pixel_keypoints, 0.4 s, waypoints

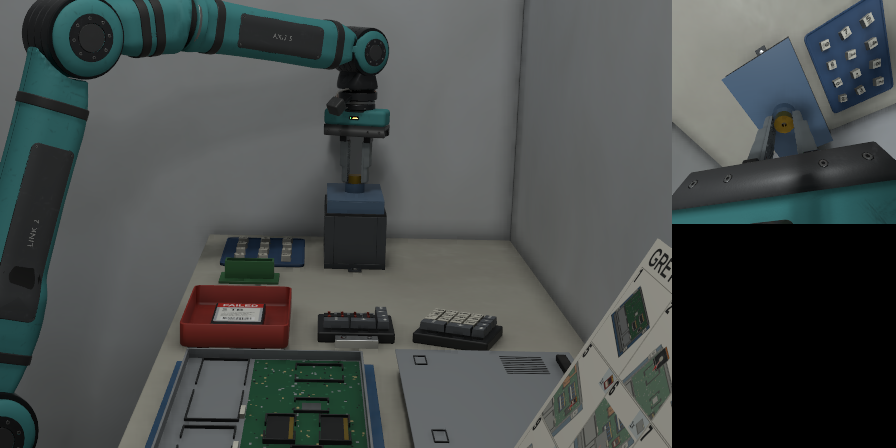R 35 -88 2030, -3 98 21, -97 -8 24, 25. Camera 501, 2 -98 -21

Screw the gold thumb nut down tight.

R519328501519427499516424503
